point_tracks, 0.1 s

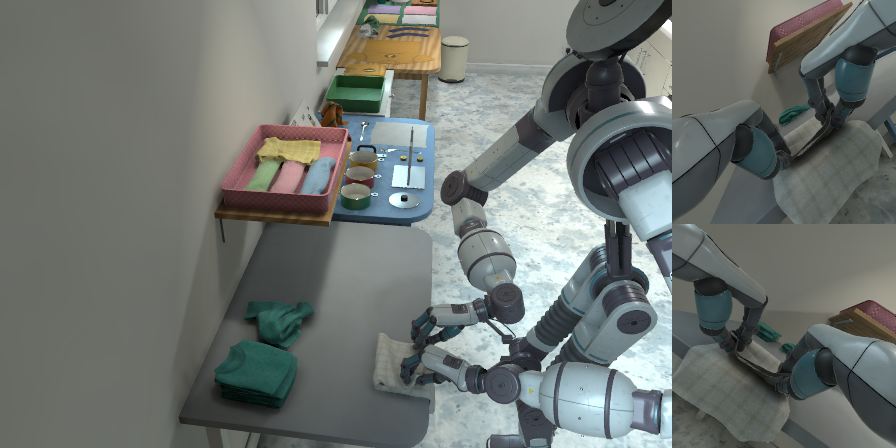R 227 318 1533, -57 69 45, -82 -46 -34, 0, tips 23 51 154, 31 65 156, 7 61 154. L 197 385 1441, -49 54 68, 73 69 -2, 0, tips 17 -53 151, 27 -67 154, 5 -67 153. Base. Camera 1892, -1 -83 -56
0: (449.2, 314.3, 1.479)
1: (422.5, 343.3, 1.536)
2: (416.7, 340.4, 1.530)
3: (0.023, 0.051, 0.154)
4: (0.031, 0.065, 0.156)
5: (0.007, 0.061, 0.154)
10: (442.9, 357.6, 1.359)
11: (416.3, 378.7, 1.440)
12: (410.5, 373.2, 1.441)
13: (0.017, -0.053, 0.151)
14: (0.027, -0.067, 0.154)
15: (0.005, -0.067, 0.153)
base: (0.000, 0.000, 0.000)

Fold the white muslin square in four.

0: (450.5, 311.8, 1.475)
1: (423.7, 341.2, 1.532)
2: (417.9, 338.3, 1.525)
3: (0.026, 0.084, 0.139)
4: (0.028, 0.041, 0.145)
5: (0.007, 0.052, 0.149)
10: (446.4, 355.8, 1.354)
11: (419.4, 377.3, 1.435)
12: (413.5, 371.8, 1.435)
13: (0.025, -0.079, 0.140)
14: (0.029, -0.046, 0.145)
15: (0.006, -0.059, 0.150)
